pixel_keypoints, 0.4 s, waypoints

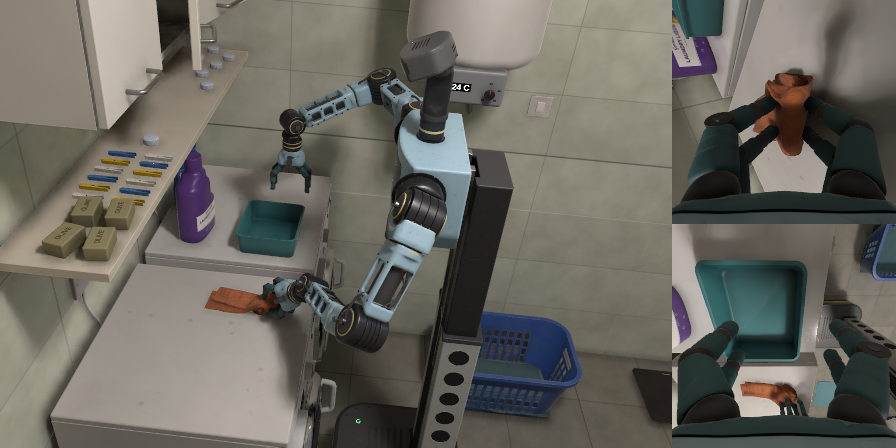R -147 -127 2060, -6 83 56, 99 10 -4, 94, tips 19 -55 131, 19 55 131, -19 55 131, -19 -55 131. L -184 216 1832, -55 22 80, 41 91 3, 28, tips 19 28 130, 19 -16 130, -19 -13 131, -19 26 130. Base. Camera 2106, 6 -83 -56

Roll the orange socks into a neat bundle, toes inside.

R455391500435438500473443500t500500500i500500500m500500500r500500500 L456581484448623479433587488t500511501i500476501m500473500r500513501 B500500500
